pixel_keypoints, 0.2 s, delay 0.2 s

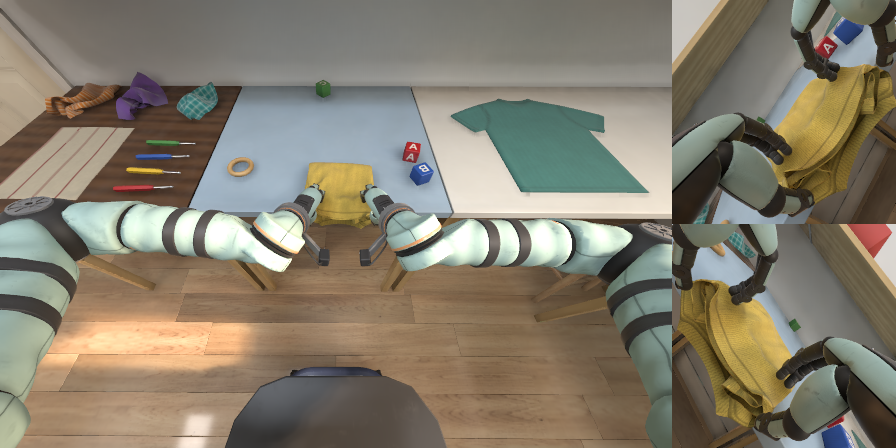R 79 -33 518, 0 16 99, -31 -94 15, 40, tips 12 13 105, 17 66 105, 3 66 105. L -50 -33 517, 0 16 99, -31 94 -15, 40, tips 13 -13 104, 18 -66 105, 3 -65 105. Base. Head 0 40. Camera 450, 0 -54 -84

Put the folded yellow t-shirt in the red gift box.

R544462482538499491528458486t500500500i500500500m500500500 L470462481473498491482458484t500500499i500500500m500500500 B500500500 E500500
